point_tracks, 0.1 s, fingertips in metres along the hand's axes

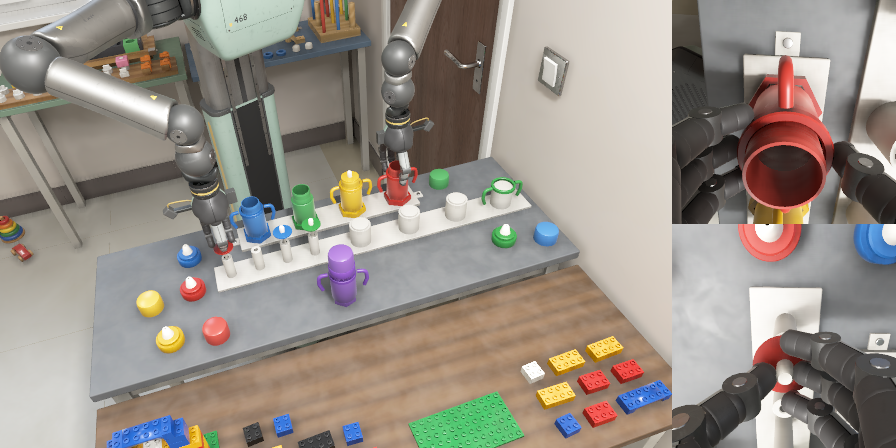R -260 39 1178, 7 73 68, -37 -61 70, 9, tips 0 -14 145, 23 7 146, 0 13 147, -23 4 146. L 161 -139 1354, 8 73 68, 27 64 -72, 56, tips 0 38 145, 23 -28 146, 0 -35 147, -23 -27 146. Base. Camera 933, -7 -73 -68
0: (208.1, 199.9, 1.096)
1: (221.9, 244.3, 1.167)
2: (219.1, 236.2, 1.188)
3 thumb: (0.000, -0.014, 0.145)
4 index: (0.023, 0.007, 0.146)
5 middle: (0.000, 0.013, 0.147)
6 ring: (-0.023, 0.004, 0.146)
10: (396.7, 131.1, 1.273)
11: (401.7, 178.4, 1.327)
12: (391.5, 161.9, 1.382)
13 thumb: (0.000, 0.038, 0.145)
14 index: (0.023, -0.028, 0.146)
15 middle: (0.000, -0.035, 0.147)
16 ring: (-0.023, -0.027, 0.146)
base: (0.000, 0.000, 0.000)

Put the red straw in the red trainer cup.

0: (207.4, 197.3, 1.091)
1: (220.9, 240.7, 1.165)
2: (219.0, 235.1, 1.179)
3 thumb: (0.000, -0.006, 0.142)
4 index: (0.023, 0.005, 0.145)
5 middle: (0.000, 0.008, 0.145)
6 ring: (-0.023, 0.002, 0.145)
10: (396.8, 131.4, 1.274)
11: (401.0, 177.1, 1.333)
12: (392.6, 163.7, 1.377)
